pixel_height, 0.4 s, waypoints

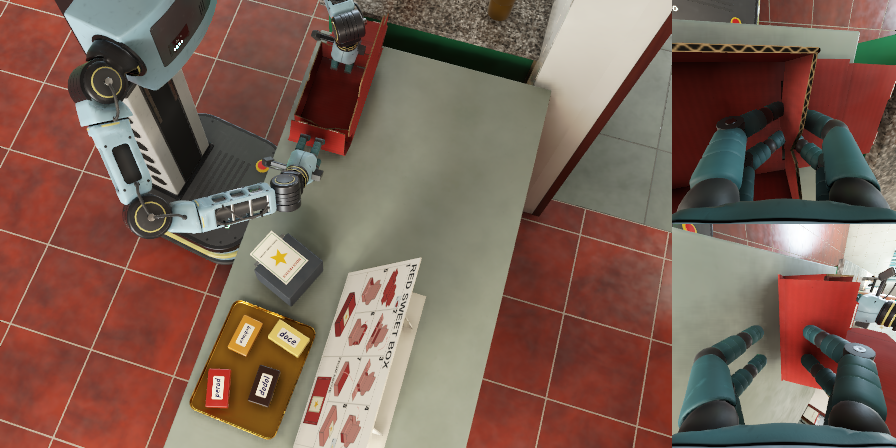R -62 1623 797, 24 60 76, 18 -80 57, 40, tips 19 -29 131, 19 27 131, -19 28 131, -19 -28 131. L 21 1666 1083, -3 98 21, 30 -20 93, 0, tips 18 6 131, 19 -6 130, -19 -4 129, -19 9 131. Base. Camera 1685, 0 94 35, 100 0 0

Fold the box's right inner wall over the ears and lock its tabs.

R316134069500500500510t500497500i500508500m500507500r500496500 L344060016500500501500t500476485i500533476m500528480r500466475 B500500500
